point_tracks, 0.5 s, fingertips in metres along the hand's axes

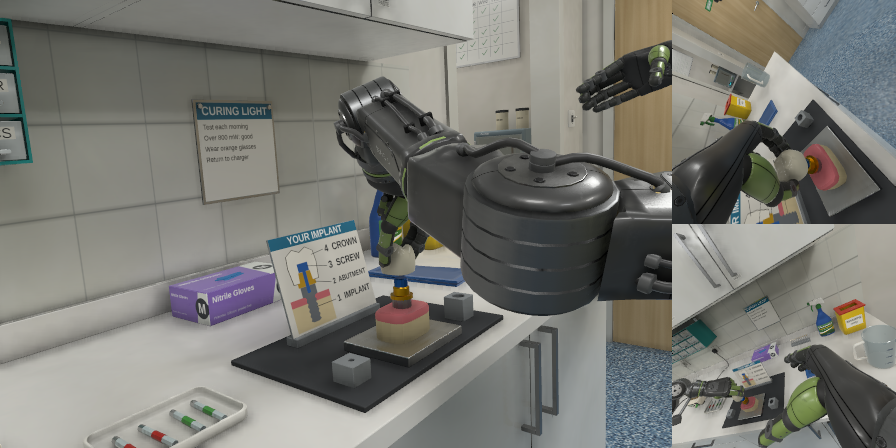R 453 -222 845, -72 57 -40, -53 -7 85, 96, tips 15 -12 123, 21 106 124, 4 106 125, -13 107 122, -28 104 102. L 86 41 734, -18 92 36, -66 16 -73, 38, tips 15 -20 124, 23 -73 125, 6 -73 125, -10 -42 56, -22 -42 51. Camera 292, -7 -99 -14
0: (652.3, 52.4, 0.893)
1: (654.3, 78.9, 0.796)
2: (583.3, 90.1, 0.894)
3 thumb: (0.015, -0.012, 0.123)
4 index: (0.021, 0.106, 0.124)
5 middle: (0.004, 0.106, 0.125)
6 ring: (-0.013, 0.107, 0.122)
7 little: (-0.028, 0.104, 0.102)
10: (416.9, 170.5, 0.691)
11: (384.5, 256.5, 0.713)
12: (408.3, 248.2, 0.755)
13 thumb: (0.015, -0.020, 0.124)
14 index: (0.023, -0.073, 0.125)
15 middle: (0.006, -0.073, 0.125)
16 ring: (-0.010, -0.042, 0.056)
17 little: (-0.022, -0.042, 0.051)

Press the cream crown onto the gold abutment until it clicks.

0: (652.4, 52.4, 0.894)
1: (654.3, 78.9, 0.796)
2: (583.4, 90.1, 0.895)
10: (417.2, 172.3, 0.691)
11: (388.0, 257.0, 0.719)
12: (405.5, 250.8, 0.750)
13 thumb: (0.015, -0.037, 0.120)
14 index: (0.023, -0.064, 0.123)
15 middle: (0.006, -0.065, 0.123)
17 little: (-0.021, -0.041, 0.051)
